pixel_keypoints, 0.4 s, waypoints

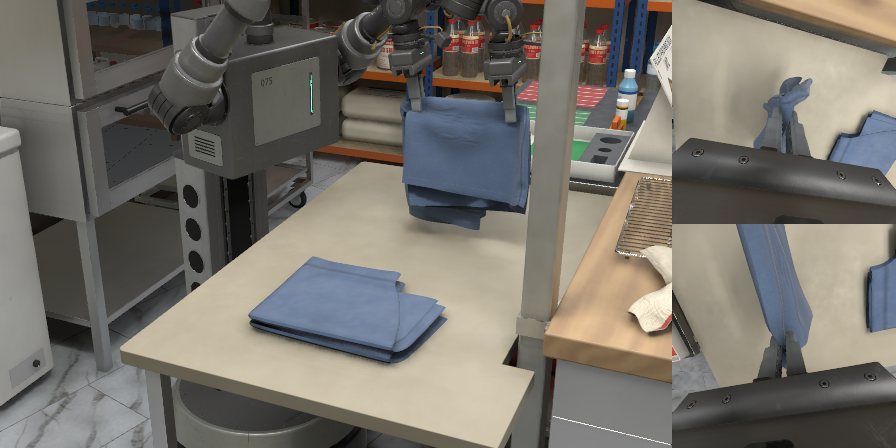R 171 -250 1891, 17 93 32, -43 37 -83, 7. L 352 -218 1813, 15 93 34, -42 37 -83, 7. Base. Camera 1628, -1 -92 -40

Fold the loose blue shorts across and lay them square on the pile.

R567224518577305516573309519 L662234521666323522668319519 B500500500
